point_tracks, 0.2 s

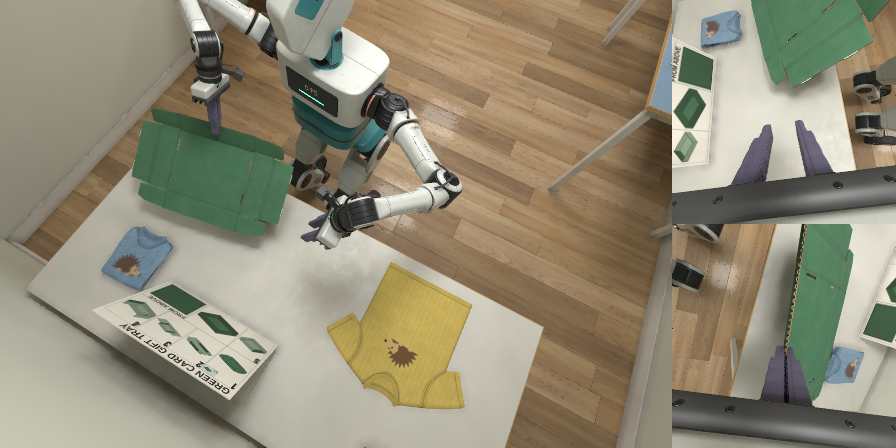R -373 -295 1119, -14 66 74, -29 68 -67, 2. L -73 20 1001, -51 17 84, 42 -80 42, 35. Base. Camera 1196, 3 -36 -93
0: (211.1, 92.7, 1.031)
1: (217.3, 126.7, 1.126)
2: (213.7, 130.2, 1.112)
10: (330.2, 222.7, 0.899)
11: (313.4, 222.2, 1.012)
12: (304.4, 238.3, 0.989)
base: (0.000, 0.000, 0.000)

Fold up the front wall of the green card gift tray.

0: (209.2, 87.9, 1.013)
1: (215.4, 123.1, 1.108)
2: (212.1, 126.3, 1.095)
10: (330.4, 219.8, 0.882)
11: (313.2, 219.7, 0.994)
12: (304.0, 236.0, 0.971)
